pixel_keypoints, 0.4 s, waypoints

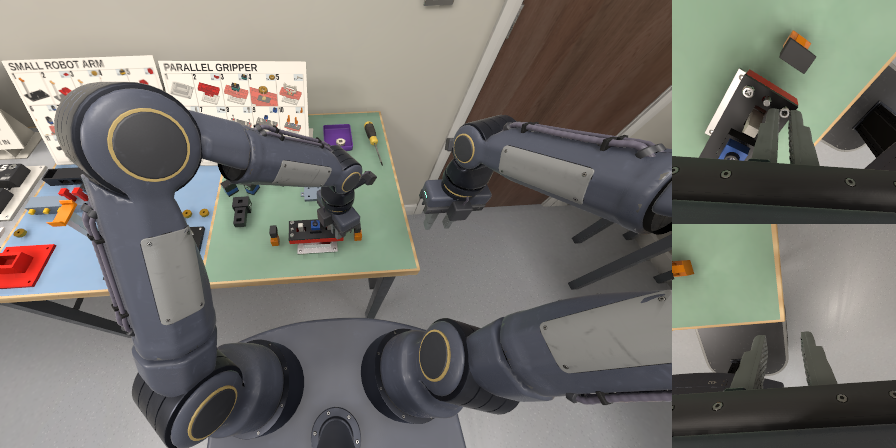R 222 -3 588, 0 52 85, 100 -6 4, 32. L 4 19 684, 0 53 85, 53 72 -45, 9. Base. Head -4 58. Camera 670, 0 -53 -85

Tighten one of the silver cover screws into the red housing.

R622444499588498499611495499 L501468500506519495496500505 B500500500
